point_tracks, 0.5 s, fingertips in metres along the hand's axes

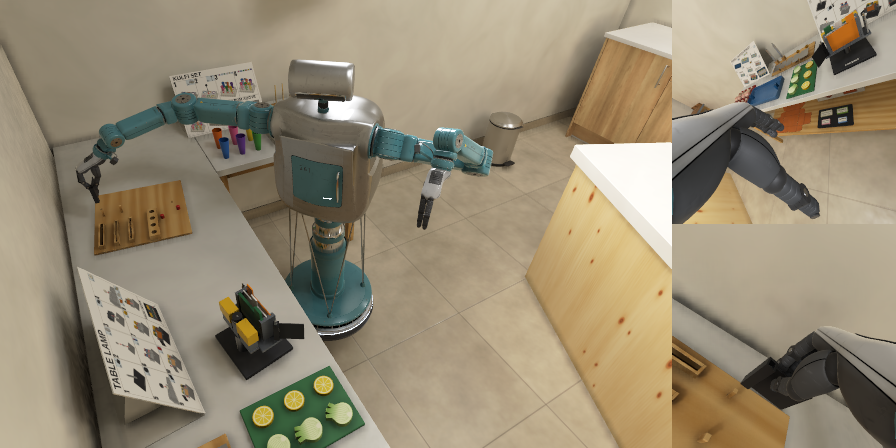R -911 -141 1637, -9 76 64, -95 13 -30, 0, tips 15 42 124, 23 54 125, 6 55 125. L 268 -35 1309, -3 75 66, 34 -61 71, 96, tips 15 12 123, 21 -106 124, 4 -106 125. Base. Camera 1129, 3 -75 -66
0: (83.5, 158.0, 1.560)
1: (95.2, 185.2, 1.640)
2: (89.3, 185.8, 1.634)
3 thumb: (0.015, 0.042, 0.124)
4 index: (0.023, 0.054, 0.125)
5 middle: (0.006, 0.055, 0.125)
10: (431.1, 178.6, 1.230)
11: (428.0, 200.3, 1.351)
12: (420.4, 223.2, 1.268)
13 thumb: (0.015, 0.012, 0.123)
14 index: (0.021, -0.106, 0.124)
15 middle: (0.004, -0.106, 0.125)
base: (0.000, 0.000, 0.000)

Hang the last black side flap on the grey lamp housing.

0: (82.6, 156.0, 1.554)
1: (94.4, 183.4, 1.634)
2: (88.5, 183.9, 1.628)
3 thumb: (0.017, 0.056, 0.119)
4 index: (0.022, 0.048, 0.123)
5 middle: (0.006, 0.047, 0.121)
10: (431.0, 178.6, 1.231)
11: (427.9, 200.3, 1.351)
12: (420.3, 223.2, 1.268)
base: (0.000, 0.000, -0.001)
